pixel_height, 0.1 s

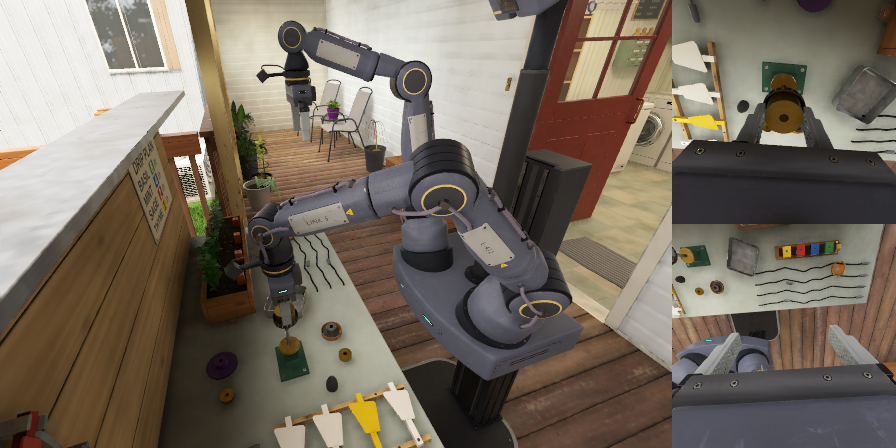R -102 207 882, 0 100 0, -31 1 95, 110. L -129 516 508, 0 100 0, -30 0 95, 45. Base. Camera 690, -1 50 87, 100 3 0

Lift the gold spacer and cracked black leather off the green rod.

R301136469491500497460 L286308179509500503490
